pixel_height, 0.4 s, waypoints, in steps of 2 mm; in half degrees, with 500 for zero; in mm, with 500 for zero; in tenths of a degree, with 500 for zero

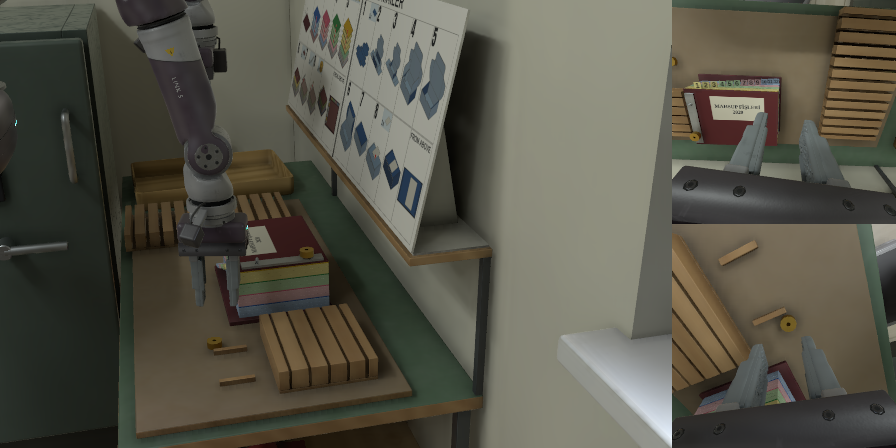R -184 534 1063, -1 100 0, -100 -1 -1, 38. L -232 335 1345, 0 100 0, -10 0 100, 36. Base. Camera 1391, -1 37 93, 100 2 0

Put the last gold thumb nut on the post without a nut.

R212313416501457500500 L202116528 B500500500
